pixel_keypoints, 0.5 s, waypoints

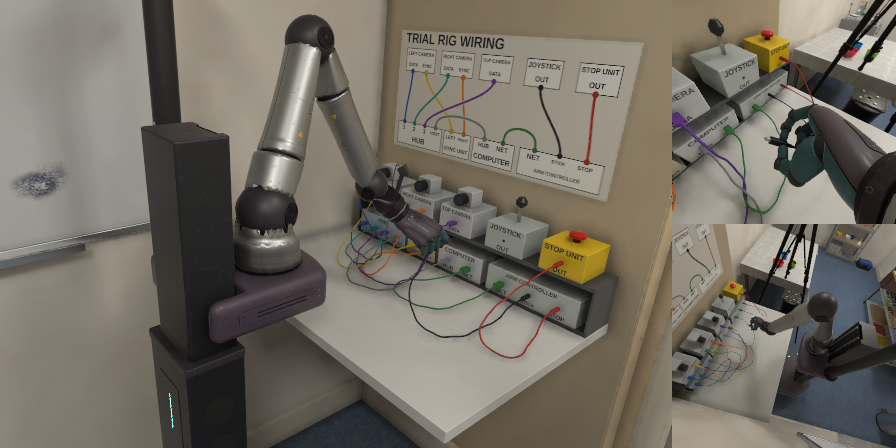R 236 60 1313, 25 65 71, 83 23 -50, 0, tips 18 36 106, 23 56 108, 6 45 62, -10 43 55, -22 42 50. Base. Camera 683, 4 -93 -36

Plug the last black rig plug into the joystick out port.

R624489505631537497638541494t502511494i497490494m501500501r500500500l500500501 B500500500
